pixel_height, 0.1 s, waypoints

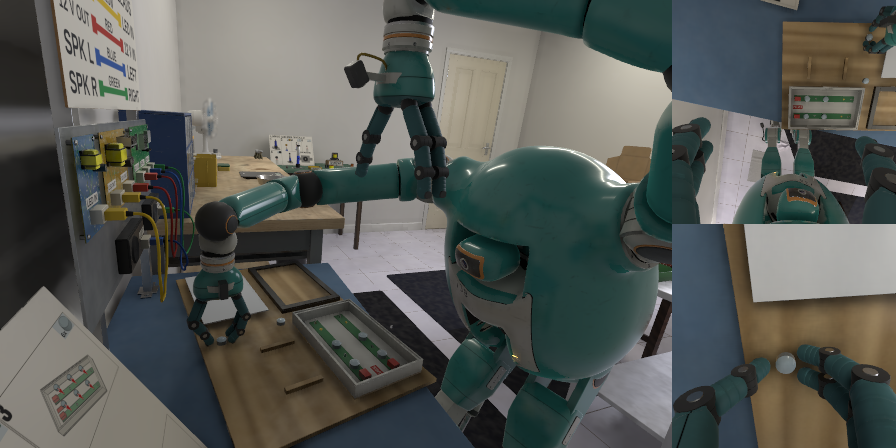R -201 419 605, 0 100 1, 86 -1 51, 24, tips 0 -21 146, 12 20 147, -12 20 146. L 80 63 466, 0 100 0, -48 0 88, 126, tips 0 75 145, 12 -74 147, -12 -74 147. Base. Camera 445, 2 28 96, 100 -7 0

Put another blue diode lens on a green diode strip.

R219335025499500500498t500503500i500498500m500499500 L392175381 B500500500
